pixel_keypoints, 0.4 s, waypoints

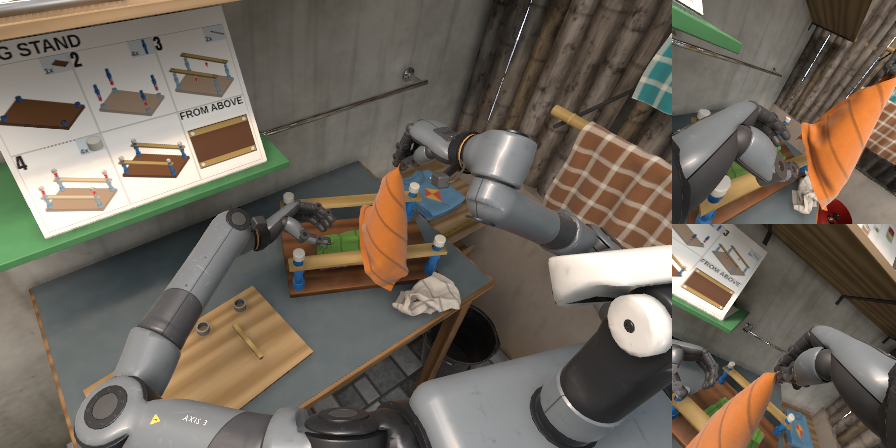R 125 -112 817, -32 37 87, -36 -90 25, 0, tips 16 46 124, 24 55 126, 6 52 126, -13 48 121. L -22 12 941, 90 35 27, -11 76 -64, 36, tips 17 -20 124, 26 -73 125, 6 -73 124, -15 -73 121. Base. Camera 1730, 7 -70 -71

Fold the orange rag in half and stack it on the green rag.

Rt506531484i499479490m500488493r500501500 L436477500487521502490494498t500500500i500500500m500501500r500500500 B500500500
